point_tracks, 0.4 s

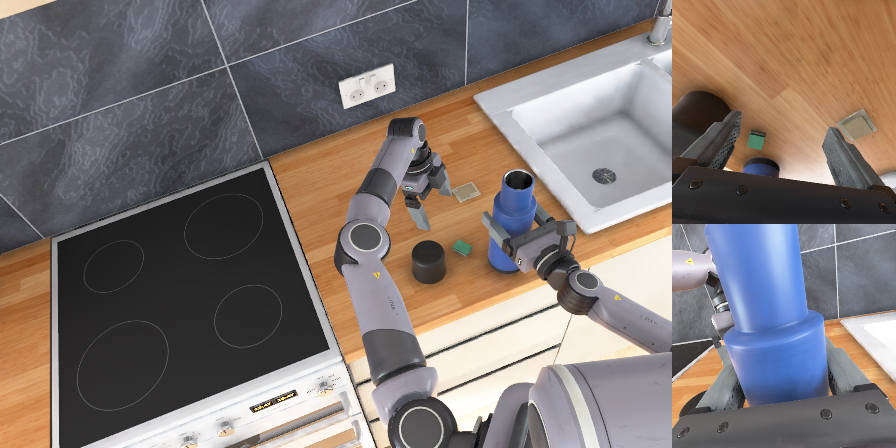R 331 -25 1060, -41 -68 61, 90 -41 14, 76. L 215 -37 1199, 38 67 64, 53 -72 44, 94. Camera 1014, -16 -60 -78
0: (545.7, 254.5, 0.988)
1: (484.6, 220.3, 1.054)
2: (527.0, 200.0, 1.067)
10: (417.8, 166.0, 1.121)
11: (444.6, 188.0, 1.224)
12: (421.0, 225.0, 1.174)

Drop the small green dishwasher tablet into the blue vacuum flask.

0: (545.9, 254.3, 0.987)
1: (486.9, 219.2, 1.053)
2: (524.8, 200.9, 1.066)
10: (433.0, 172.0, 1.075)
11: (460.5, 195.5, 1.175)
12: (433.3, 233.1, 1.129)
